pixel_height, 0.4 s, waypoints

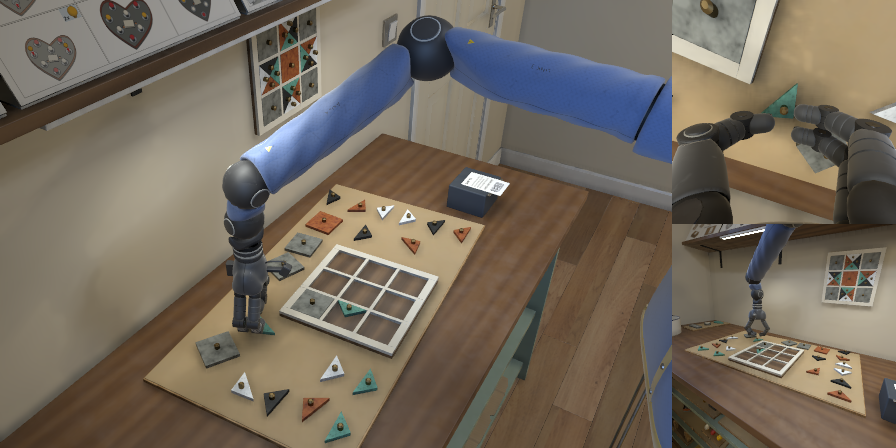R -179 962 986, 1 100 0, -14 0 -99, 21, tips 0 -23 159, 15 21 160, -15 20 160. Base. Camera 1004, 0 58 81, 100 1 0

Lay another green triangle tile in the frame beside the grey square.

R256319037500500501499t500501499i500501501m500500500 B500500500
